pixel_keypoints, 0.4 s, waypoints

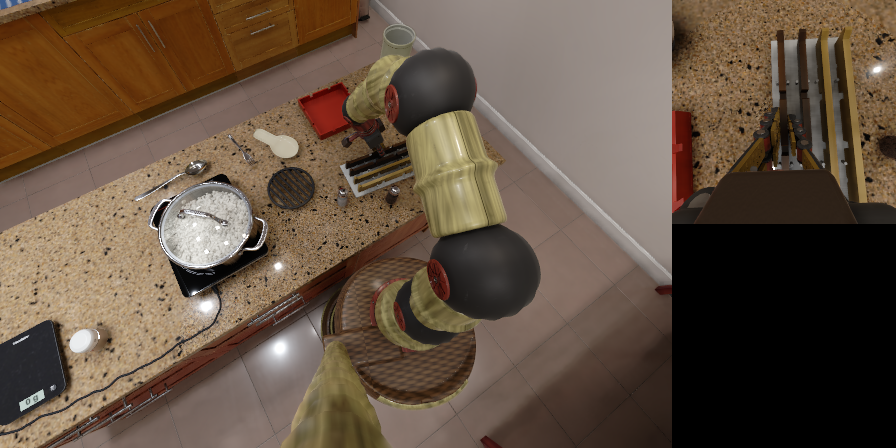R 164 -271 980, 39 16 91, 40 86 -33, 12. Base. Camera 857, 0 -36 -93

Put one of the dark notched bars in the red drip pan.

R535366500542386498544393501 B500500500
